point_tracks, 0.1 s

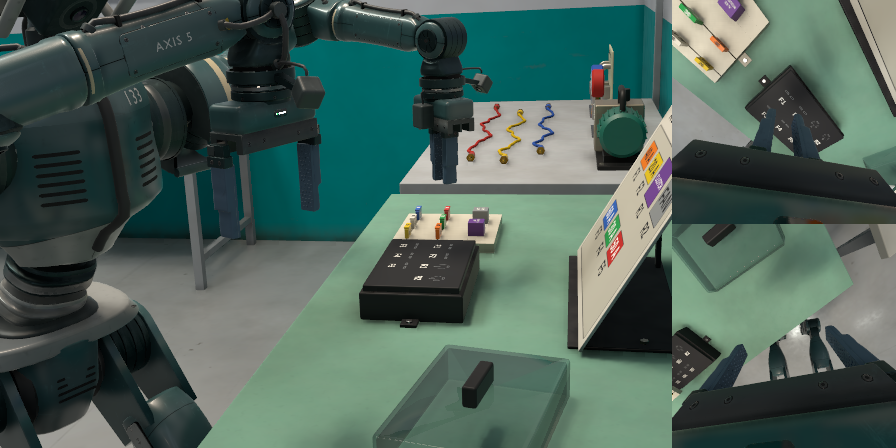R -68 -13 961, 6 96 27, -65 24 -72, 110. L 170 -78 1425, 6 96 27, 38 23 -90, 24. Base. Camera 486, -6 -96 -27
0: (261.7, 97.6, 0.929)
1: (311.7, 197.4, 1.008)
2: (225.5, 226.0, 0.914)
10: (441.5, 96.4, 1.393)
11: (450.2, 175.5, 1.406)
12: (436.7, 170.6, 1.445)
base: (0.000, 0.000, 0.000)

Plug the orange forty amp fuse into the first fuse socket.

0: (261.7, 97.7, 0.929)
1: (311.6, 197.5, 1.008)
2: (225.5, 226.1, 0.914)
10: (440.8, 101.4, 1.419)
11: (451.0, 178.7, 1.434)
12: (434.0, 174.1, 1.470)
